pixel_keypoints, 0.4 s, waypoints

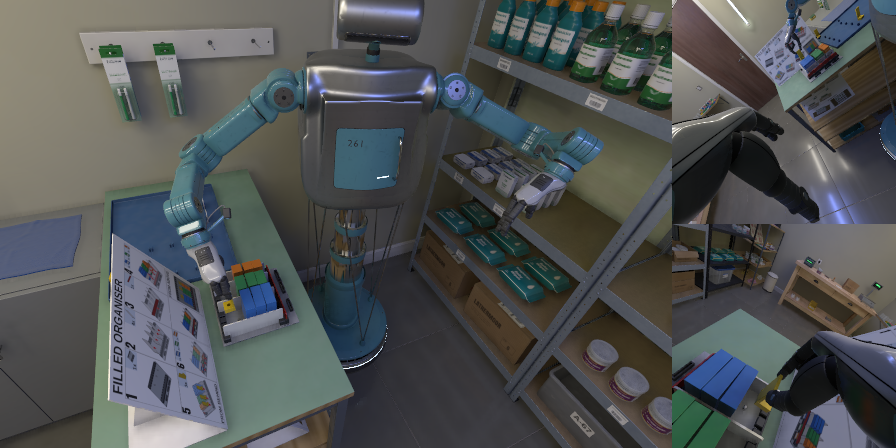R -268 164 898, 14 72 68, 38 60 -70, 11, tips 16 28 124, 16 64 125, 7 45 62. L 459 -6 930, -6 77 63, 83 -31 46, 96, tips 15 12 123, 21 -106 124, 4 -106 125. Base. Camera 857, 6 -77 -63

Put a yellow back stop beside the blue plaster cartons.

R383568539399607532400616541t501514496i501488496m500500500 Lt500500500i500500500m500500500 B500500500
